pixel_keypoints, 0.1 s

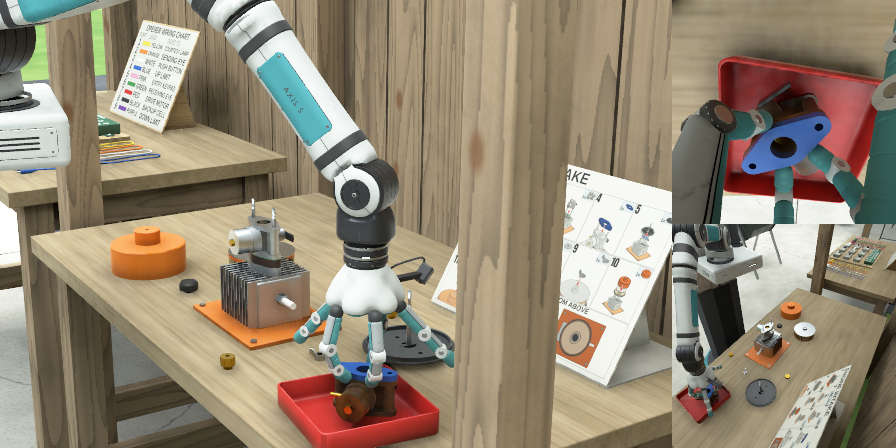R 40 195 1445, 0 96 27, -37 25 -89, 45, tips 0 -30 147, 112 -36 130, 18 25 147, -18 25 147, -112 -37 130. Base. Camera 1395, 0 -96 -28

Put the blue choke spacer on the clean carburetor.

R528588500534702495521721505t500502500i501499499m496494500r501499500l500499500 B500500500
